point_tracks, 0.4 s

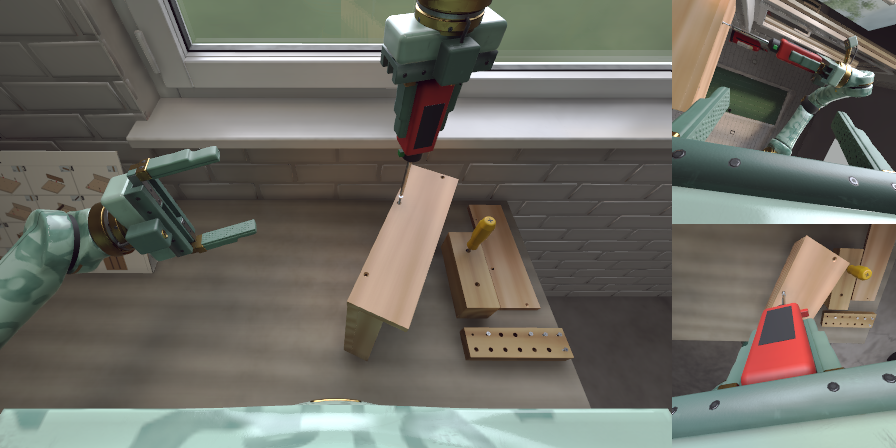R 109 -131 400, 1 57 82, 97 -21 14, 42. L -133 -35 389, 96 -28 5, -16 -68 -72, 110. Base. Head 0 55. Camera 703, 0 -57 -82
0: (445.9, 17.9, 0.301)
1: (396.7, 125.6, 0.395)
2: (441.3, 117.7, 0.404)
10: (134.2, 221.8, 0.383)
11: (204.8, 151.8, 0.342)
12: (247.6, 229.7, 0.435)
base: (0.000, 0.000, 0.000)
head: (0.000, 0.960)

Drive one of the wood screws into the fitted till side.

0: (445.3, 21.7, 0.304)
1: (400.5, 127.1, 0.399)
2: (437.2, 120.5, 0.406)
10: (134.0, 221.9, 0.383)
11: (204.7, 151.9, 0.342)
12: (247.5, 229.9, 0.435)
head: (-0.002, 0.960)
